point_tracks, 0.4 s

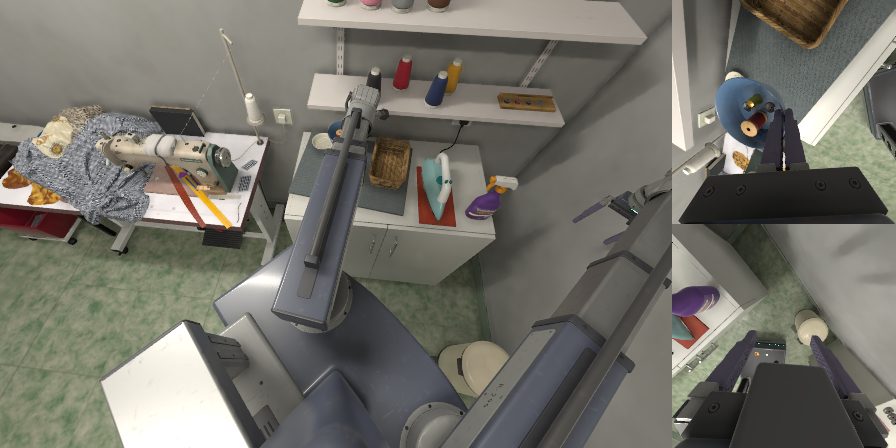R 748 17 760, 0 47 88, 64 68 -36, 80. L 46 -272 899, -12 19 98, 36 92 -13, 2. Camera 946, 0 -47 -88
0: (634.0, 207.3, 0.654)
1: (575.5, 217.2, 0.778)
2: (609.7, 240.8, 0.742)
10: (355.2, 124.6, 0.782)
11: (349.6, 146.8, 0.897)
12: (347.2, 141.1, 0.900)

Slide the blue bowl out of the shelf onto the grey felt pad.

0: (615.9, 216.8, 0.696)
1: (563.2, 224.8, 0.820)
2: (595.0, 247.5, 0.784)
10: (354.2, 136.8, 0.824)
11: (348.8, 156.2, 0.939)
12: (346.8, 151.2, 0.942)
